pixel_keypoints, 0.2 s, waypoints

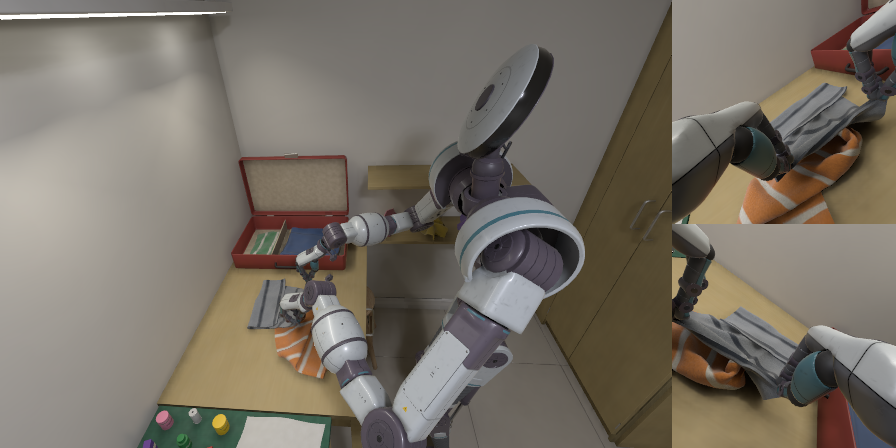R -126 237 1389, -2 83 56, -100 -4 2, 0, tips 20 50 153, 26 62 154, 6 59 154. L -152 359 1210, 2 76 65, 96 17 -23, 0, tips 18 -50 153, 30 -57 153, 5 -66 155. Base. Camera 1056, -6 -83 -56

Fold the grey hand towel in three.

R470547500473578500469578500t505527489i503481492m501493496 L456610498462639498457637498t506471488i498514494m501510495 B500500500
